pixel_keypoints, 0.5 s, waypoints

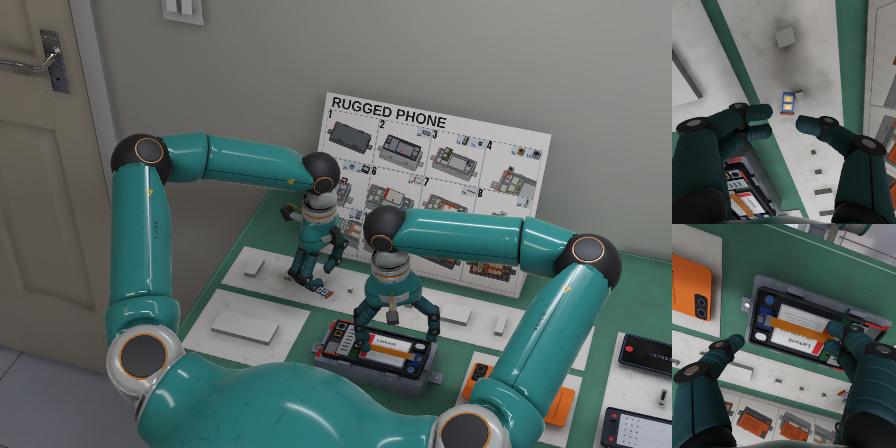R 102 185 1732, 11 76 64, -99 9 7, 91, tips 0 -54 146, 12 54 146, -12 54 146. L -27 96 1895, 1 77 64, 64 -50 59, 23, tips 0 20 130, 12 -19 131, -12 -20 131. Base. Camera 1331, -2 -77 -64

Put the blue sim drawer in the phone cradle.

R644617476663667497617724458t500498500i500502500m500502500 L493521505503585506485606504t500500500i500500500m500500500 B500500500
